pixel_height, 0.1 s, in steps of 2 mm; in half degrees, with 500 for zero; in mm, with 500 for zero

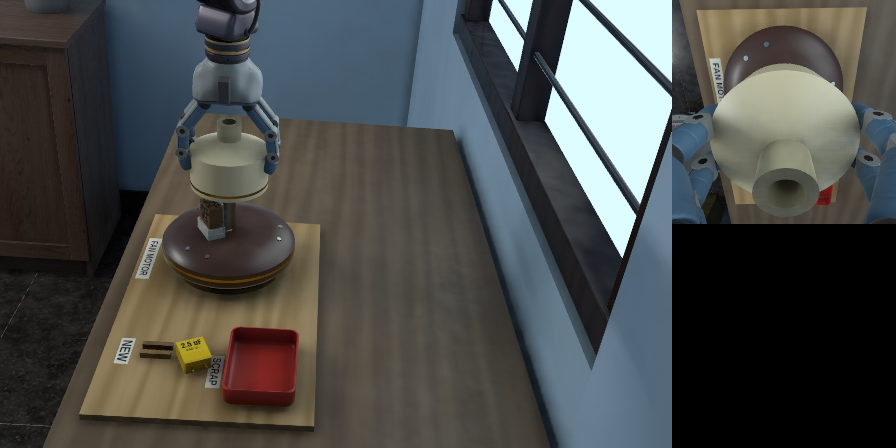R -116 509 986, 1 100 0, 100 -1 1, 98, tips 19 -57 147, 18 57 146, -18 58 146, -18 -56 146. Camera 1523, 4 53 85, 100 -7 0

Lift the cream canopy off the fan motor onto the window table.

R242136527500500500485t499540496i500437485m500436485r500563484
